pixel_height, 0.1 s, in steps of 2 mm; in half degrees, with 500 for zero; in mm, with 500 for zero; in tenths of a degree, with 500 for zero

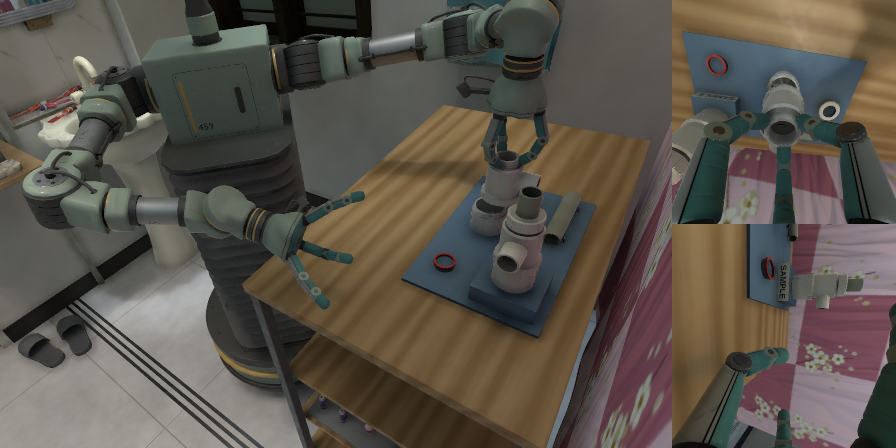R -34 505 532, 91 30 -29, 7 -80 -60, 126, tips 0 -2 143, 96 55 128, -88 50 136. L 271 418 680, 0 100 0, -3 0 100, 35, tips 0 24 146, 23 -14 146, -23 -14 146. Base. Camera 1399, -7 63 78, 99 10 0

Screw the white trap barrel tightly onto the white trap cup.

R346257447500500500501i501501498m500500500 L502159491500503500485t500477489i471517482m532517480 B500503512
